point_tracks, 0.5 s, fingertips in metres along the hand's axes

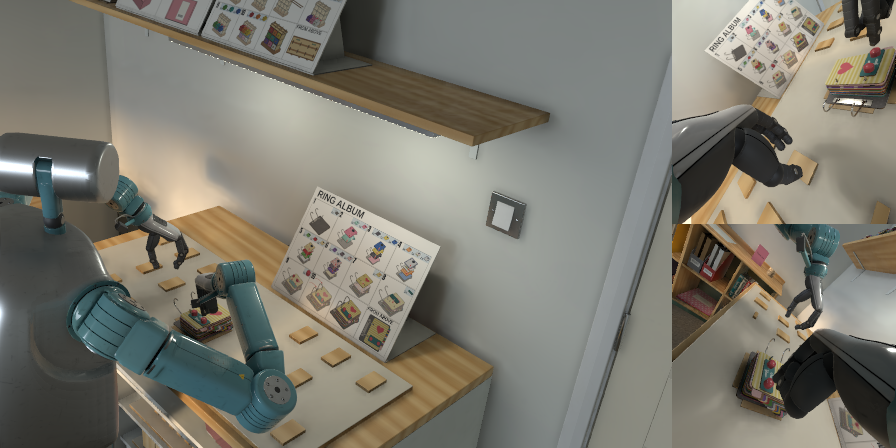R -304 204 1613, -17 79 59, -47 -59 65, 0, tips 21 44 80, 18 47 124, 6 43 74. L -436 101 1781, -8 89 44, -95 6 -29, 34, tips 14 -22 125, 23 -71 126, 7 -72 125. Base. Camera 1005, 8 -89 -44
0: (207.7, 272.0, 1.542)
1: (205.7, 313.4, 1.606)
2: (202.8, 307.6, 1.619)
3 thumb: (0.021, 0.044, 0.080)
4 index: (0.018, 0.047, 0.124)
5 middle: (0.006, 0.043, 0.074)
10: (164.2, 220.4, 1.728)
11: (154.6, 263.0, 1.773)
12: (176.2, 261.5, 1.788)
13 thumb: (0.014, -0.022, 0.125)
14 index: (0.023, -0.071, 0.126)
15 middle: (0.007, -0.072, 0.125)
base: (0.000, 0.000, 0.000)

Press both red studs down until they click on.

0: (204.7, 267.0, 1.545)
1: (203.0, 308.6, 1.609)
2: (200.0, 302.8, 1.622)
3 thumb: (0.022, 0.044, 0.080)
4 index: (0.018, 0.048, 0.125)
5 middle: (0.006, 0.043, 0.075)
10: (164.1, 220.5, 1.728)
11: (154.5, 263.1, 1.773)
12: (176.2, 261.5, 1.789)
13 thumb: (0.015, -0.022, 0.125)
